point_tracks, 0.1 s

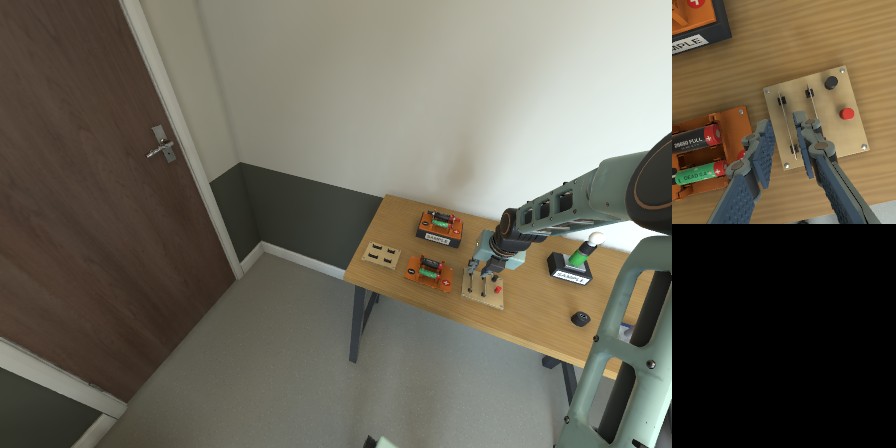R 420 133 771, 15 46 87, 91 28 -31, 24. Base. Camera 699, 0 -74 -67
0: (493.0, 253.2, 0.666)
1: (469.9, 265.6, 0.777)
2: (485.9, 270.6, 0.764)
base: (0.000, 0.000, 0.000)

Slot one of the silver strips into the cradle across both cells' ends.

0: (492.6, 254.3, 0.668)
1: (469.6, 266.5, 0.780)
2: (485.6, 271.4, 0.766)
